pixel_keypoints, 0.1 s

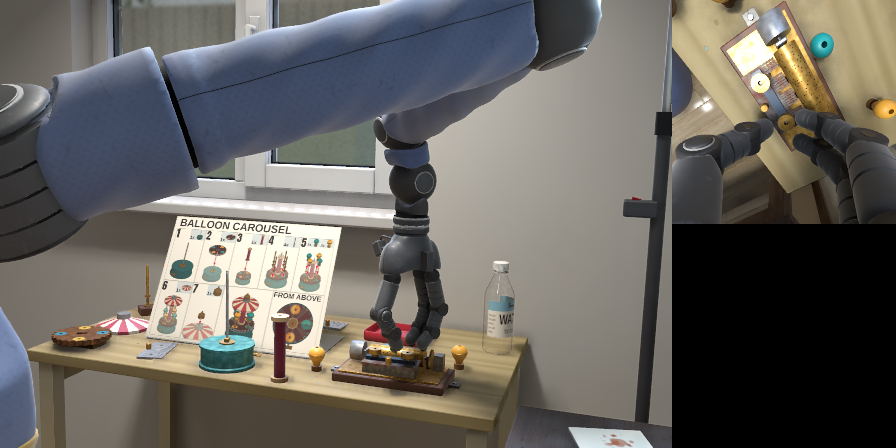R 119 190 1288, -2 99 14, 82 -6 57, 22, tips 0 -23 177, 15 21 178, -15 21 178. Camera 446, 2 -99 -14

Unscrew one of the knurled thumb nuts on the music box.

R572572501561678502578674500t500500500i500500500m500500500
